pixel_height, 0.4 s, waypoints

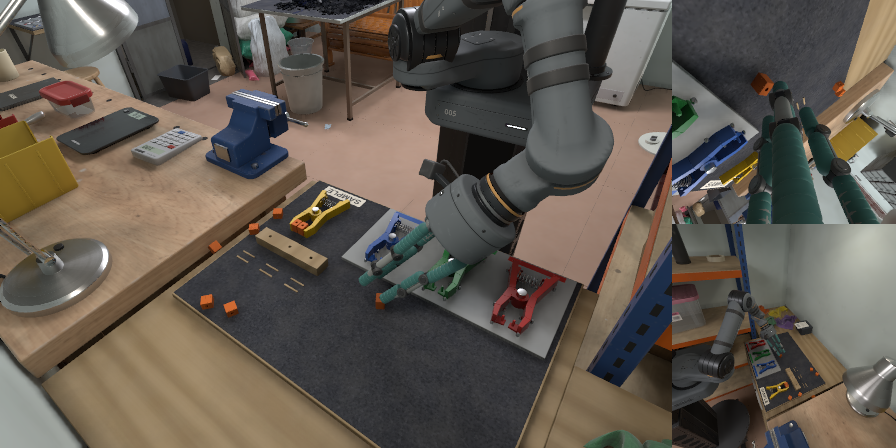R 36 462 404, -66 75 8, -27 -13 -95, 33. Base. Camera 529, -4 65 76, 100 7 0

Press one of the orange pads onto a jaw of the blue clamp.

R383281065519451442500 B500500500
